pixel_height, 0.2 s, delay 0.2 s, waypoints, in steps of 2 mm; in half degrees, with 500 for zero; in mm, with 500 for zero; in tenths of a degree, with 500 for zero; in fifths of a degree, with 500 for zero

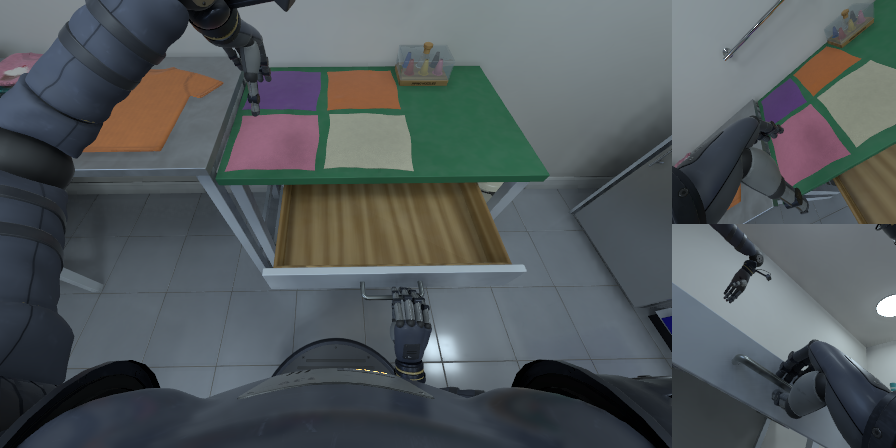R 142 587 177, -1 17 99, 0 -99 17, 16, tips 15 29 124, 22 60 125, 4 61 125, -13 62 121, -29 61 109. L -147 271 480, 0 100 0, 0 0 -100, 96, tips 15 12 123, 21 -106 124, 4 -106 125, -13 -107 122, -28 -104 102. Base. Head 0 57. Camera 1266, 0 84 54, 100 0 0

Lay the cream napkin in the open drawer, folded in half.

R395294339499500500515t500494500i500508501m500508501r500507500l501510500 L259090497 B500500500
